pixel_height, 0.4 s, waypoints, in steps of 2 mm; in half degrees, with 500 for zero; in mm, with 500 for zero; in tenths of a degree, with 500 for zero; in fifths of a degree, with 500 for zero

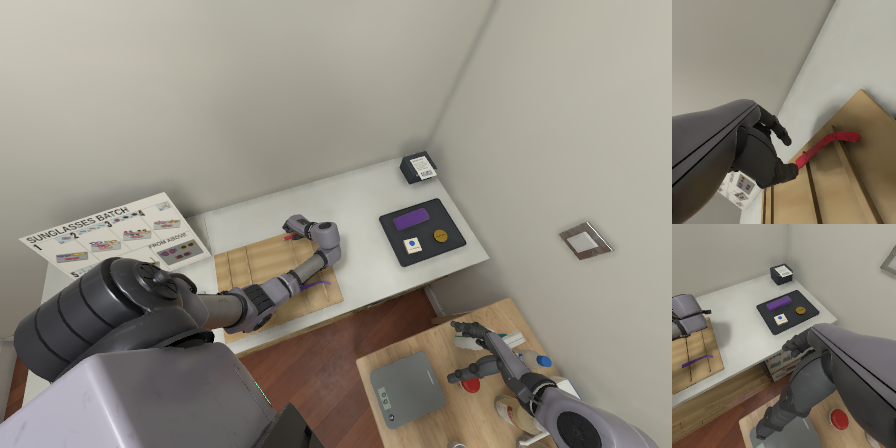R 268 583 -41, -57 82 -3, 44 34 83, 96, tips 15 -12 123, 26 105 124, 5 106 125, -16 106 122, -40 102 103. L -177 851 355, -56 82 -15, 48 17 -86, 15, tips 15 -26 125, 22 -67 125, 5 -43 74, -11 -40 66, -27 -38 59. Base. Head 46 65. Camera 1727, 0 91 42, 100 0 0

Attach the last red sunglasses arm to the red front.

R455350572t500500500i500500500r500500500 L292235423499500500500t500500500i500500500m500500500r500500499l500500500
